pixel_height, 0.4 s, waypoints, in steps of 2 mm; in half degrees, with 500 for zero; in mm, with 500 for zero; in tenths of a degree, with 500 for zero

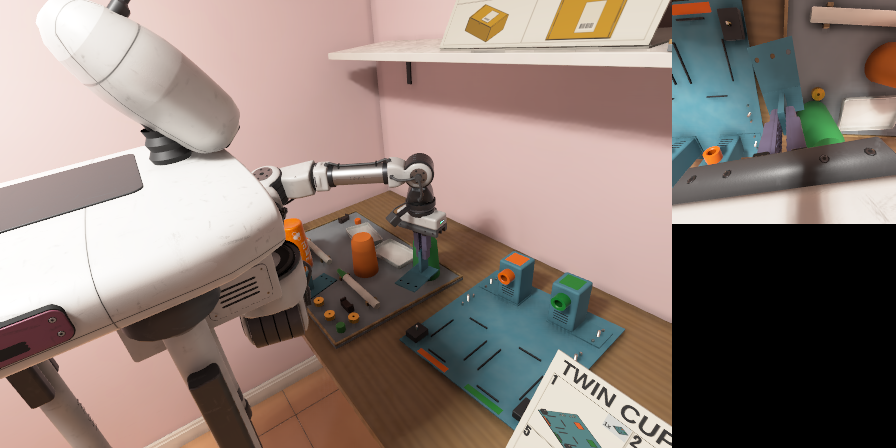R 139 557 814, 0 100 0, -71 0 71, 7. Base. Camera 1508, -7 48 88, 99 15 0

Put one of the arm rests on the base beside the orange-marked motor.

R441253481500563500493 B500500500
